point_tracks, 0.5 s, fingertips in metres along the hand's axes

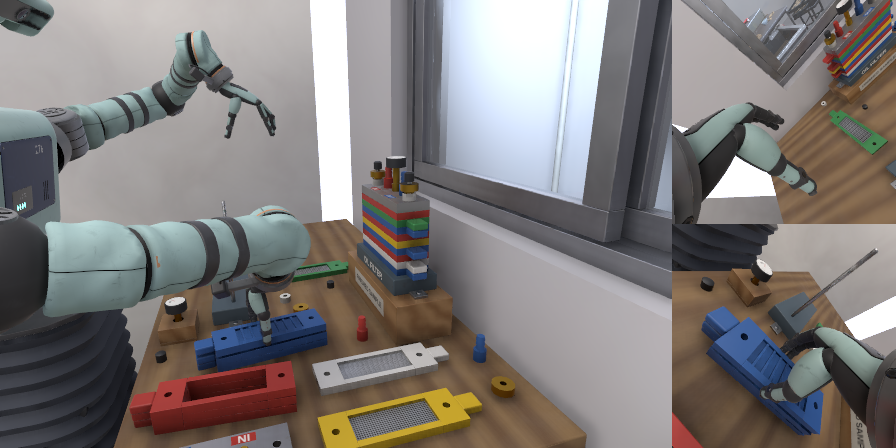R -118 167 649, 5 96 28, -38 -25 89, 52, tips 13 9 105, 20 73 105, 5 73 105. L -197 -209 927, 4 96 28, -97 11 -23, 81, tips 13 10 103, 18 -89 104, 3 -90 105. Base. Camera 1180, -5 -96 -28
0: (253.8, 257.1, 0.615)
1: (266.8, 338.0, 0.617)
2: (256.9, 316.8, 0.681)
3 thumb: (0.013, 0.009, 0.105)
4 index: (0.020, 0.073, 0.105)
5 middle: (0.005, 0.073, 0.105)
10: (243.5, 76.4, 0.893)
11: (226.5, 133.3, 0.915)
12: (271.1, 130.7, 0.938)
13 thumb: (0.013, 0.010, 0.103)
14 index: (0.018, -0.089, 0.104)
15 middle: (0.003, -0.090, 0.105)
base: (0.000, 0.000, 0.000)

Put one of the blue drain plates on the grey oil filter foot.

0: (241.2, 193.5, 0.616)
1: (257.6, 272.0, 0.627)
2: (242.2, 261.3, 0.673)
3 thumb: (0.013, 0.013, 0.105)
4 index: (0.019, 0.069, 0.105)
5 middle: (0.005, 0.070, 0.105)
10: (243.3, 76.3, 0.892)
11: (226.3, 133.2, 0.915)
12: (271.0, 130.5, 0.938)
